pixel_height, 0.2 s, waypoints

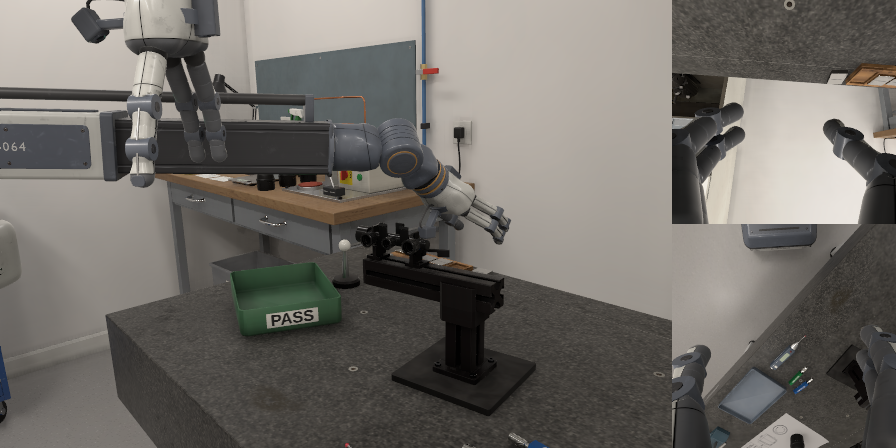R -144 53 501, 0 100 0, 12 0 99, 126, tips 0 -75 146, 12 74 147, -12 74 147. L 233 242 923, 60 63 49, -64 1 77, 70, tips 0 44 146, 12 -43 147, -12 -43 147. Camera 404, -1 24 97, 100 4 0

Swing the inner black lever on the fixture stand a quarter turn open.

R179155351500500500500 L498221179505516494501t500500500i500499500m500499500
